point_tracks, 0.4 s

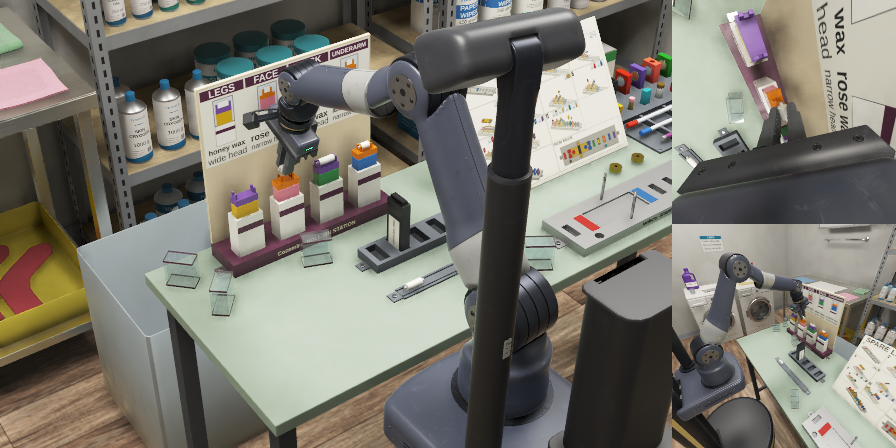R -97 -114 1948, -18 59 79, -54 -73 43, 12. Base. Camera 1245, -2 -81 -59
0: (293.2, 121.4, 1.854)
1: (288.6, 169.3, 1.941)
2: (279.9, 157.5, 1.955)
base: (0.000, 0.000, 0.000)

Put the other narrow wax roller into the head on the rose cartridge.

0: (293.6, 124.7, 1.857)
1: (288.3, 171.5, 1.946)
2: (281.0, 161.4, 1.957)
